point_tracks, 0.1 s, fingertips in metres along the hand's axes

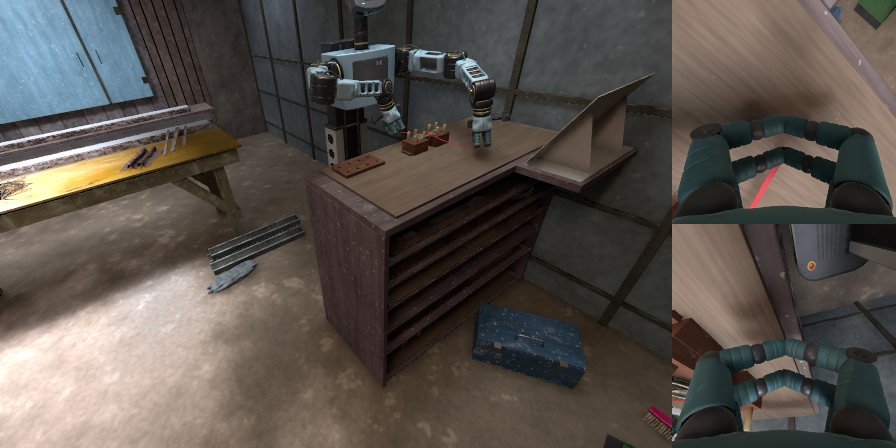R 270 -397 1368, 39 68 62, -32 -54 78, 0, tips 19 -3 109, 19 6 109, -19 5 110, -19 -5 110. L 559 -287 1182, 21 82 53, -24 57 -79, 0, tips 19 4 107, 19 -5 107, -19 -5 108, -19 5 108. Base. Camera 1403, -8 -82 -57
0: (387.7, 109.9, 1.293)
1: (396.5, 134.9, 1.360)
2: (394.4, 133.5, 1.375)
3 thumb: (0.019, -0.003, 0.109)
4 index: (0.019, 0.006, 0.109)
5 middle: (-0.019, 0.005, 0.110)
6 ring: (-0.019, -0.005, 0.110)
10: (480.9, 117.6, 1.118)
11: (480.0, 149.8, 1.174)
12: (479.3, 147.8, 1.190)
13 thumb: (0.019, 0.004, 0.107)
14 index: (0.019, -0.005, 0.107)
15 middle: (-0.019, -0.005, 0.108)
16 ring: (-0.019, 0.005, 0.108)
base: (0.000, 0.000, 0.000)

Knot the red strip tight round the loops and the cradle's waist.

0: (388.8, 113.2, 1.295)
1: (397.6, 138.1, 1.361)
2: (395.5, 136.7, 1.377)
3 thumb: (0.019, 0.010, 0.096)
4 index: (0.019, -0.015, 0.088)
5 middle: (-0.019, -0.016, 0.088)
6 ring: (-0.019, 0.016, 0.088)
10: (478.3, 121.9, 1.139)
11: (474.1, 153.4, 1.199)
12: (473.4, 151.4, 1.214)
13 thumb: (0.019, -0.007, 0.097)
14 index: (0.019, 0.013, 0.091)
15 middle: (-0.019, 0.012, 0.091)
16 ring: (-0.019, -0.012, 0.091)
